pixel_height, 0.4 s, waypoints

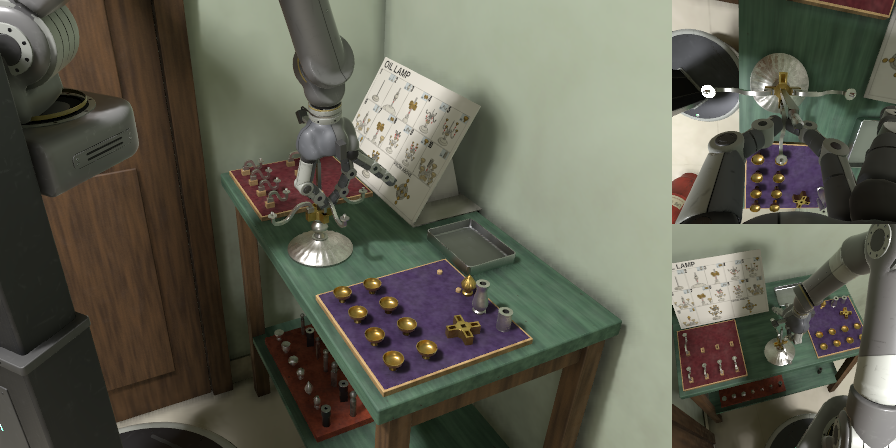R -19 565 1052, 2 99 13, 88 -8 47, 0, tips 0 -13 175, 30 123 159, 0 10 178, -30 125 156. Base. Camera 712, 0 51 86, 100 1 0

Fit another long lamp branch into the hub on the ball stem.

R327196146t500517492i500499500m500472484r500500500 B500500500
